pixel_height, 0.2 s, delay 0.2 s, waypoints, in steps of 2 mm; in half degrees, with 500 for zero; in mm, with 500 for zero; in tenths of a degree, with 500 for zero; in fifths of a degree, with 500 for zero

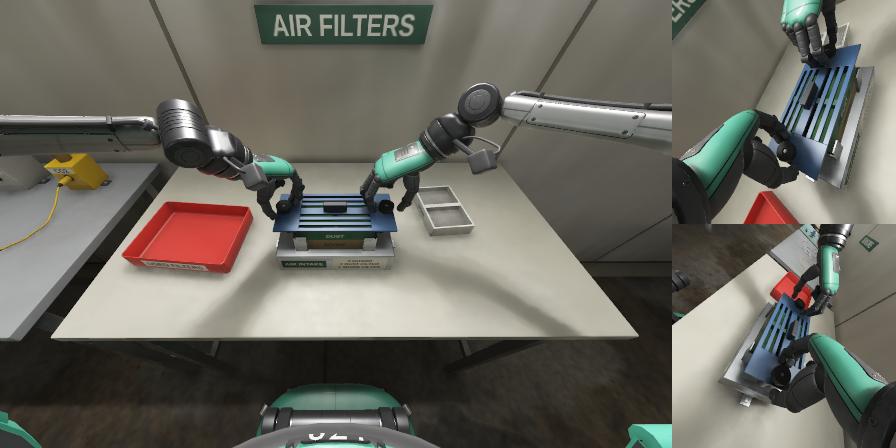R 107 334 334, 1 100 0, -100 1 8, 42, tips 15 18 124, 23 75 126, 6 75 125, -10 41 66, -22 39 58. L -110 334 333, -1 100 0, -64 -1 -77, 42, tips 15 -18 124, 23 -75 125, 7 -75 125, -10 -41 65, -21 -40 59. Base. Head 0 41. Camera 1274, 0 76 65, 100 0 0

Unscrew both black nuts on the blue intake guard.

R386204471500571500501t500499500i500500500r500500500l500500501 L283205471499572500499t500500500i500501500m500500500r500501501l500501501 B500500500
